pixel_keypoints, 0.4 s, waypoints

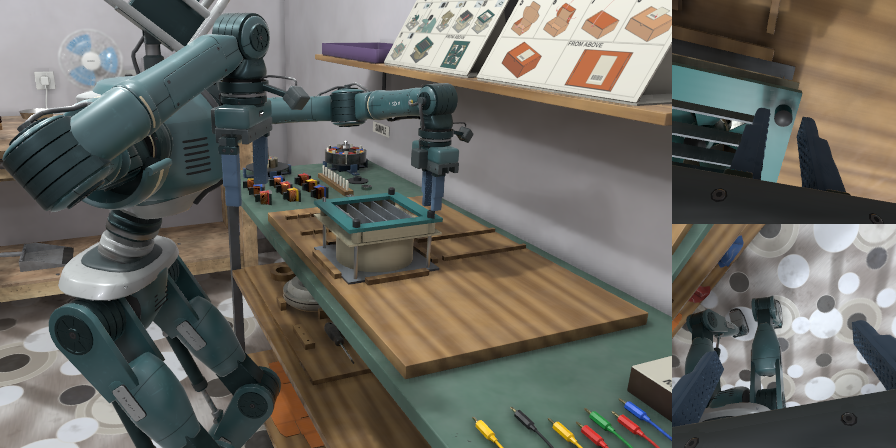R -129 -56 873, -1 94 33, -19 32 -93, 110. L 197 -45 1227, 0 95 32, 36 30 -88, 25. Base. Camera 1333, 1 -95 -33

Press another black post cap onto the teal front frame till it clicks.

R408319501 L596393503600482504589473504 B500500500
